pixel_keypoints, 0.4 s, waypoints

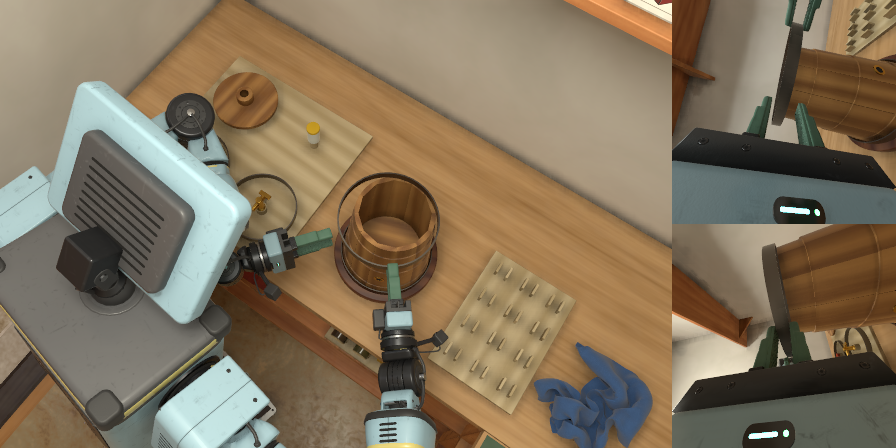R 111 94 1208, -5 -93 37, 0 37 93, 18. L -20 29 1235, 95 -28 12, 0 37 93, 34. Base. Camera 2292, 0 -37 -93

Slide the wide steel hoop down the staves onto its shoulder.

R560659500556567506554572493 L443541502500523501500509502
